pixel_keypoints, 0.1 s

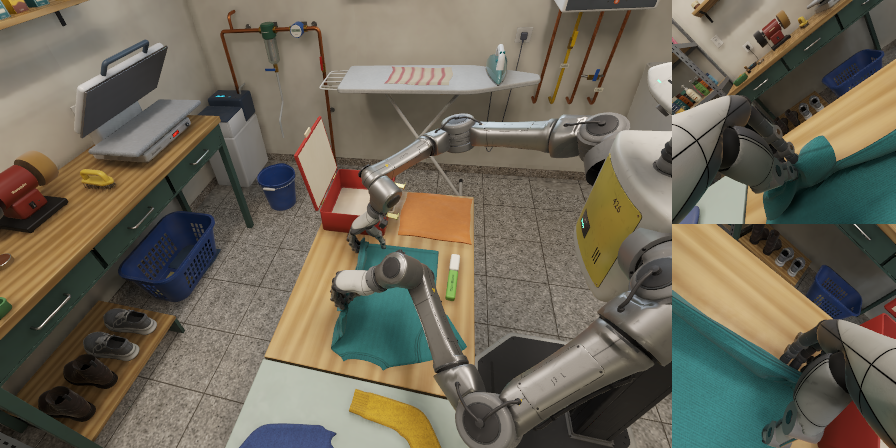R 113 79 1220, 33 74 59, -91 8 41, 76, tips 11 4 134, 25 96 135, 6 97 135, -11 97 132. L 24 207 1007, -14 68 72, 96 28 -8, 0, tips 17 -41 135, 26 -55 136, 9 -54 136, -11 -51 132. Base. Camera 934, -10 -73 -67

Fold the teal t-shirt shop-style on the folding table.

R521494501544532503520535499t501504500i500494500m500496500r500496500 L515571500t506458477i493524487m496515492r500499500 B500500500
